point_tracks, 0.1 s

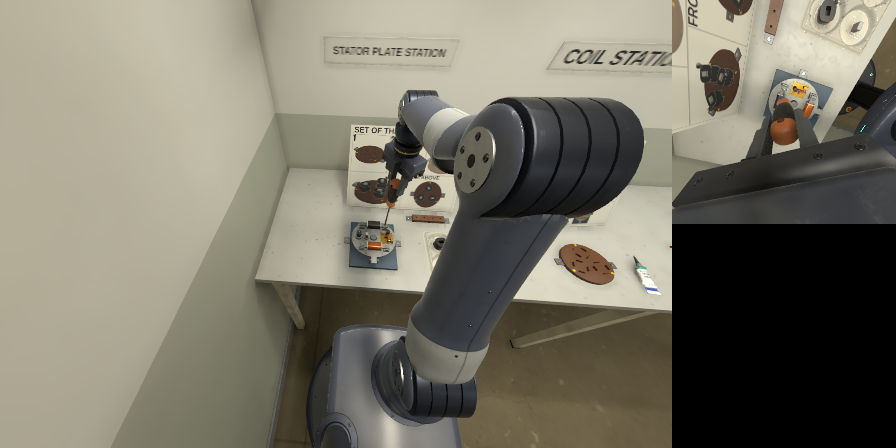R 173 -106 651, 0 62 79, 51 68 -53, 31. Base. Head 6 53. Camera 1531, 0 -61 -79
0: (405.0, 150.6, 0.556)
1: (389.0, 181.5, 0.664)
2: (400.4, 191.9, 0.637)
base: (0.000, 0.000, 0.000)
head: (0.098, 0.918)

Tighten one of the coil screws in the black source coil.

0: (404.8, 151.5, 0.558)
1: (394.0, 184.9, 0.659)
2: (395.3, 189.6, 0.646)
head: (0.097, 0.918)
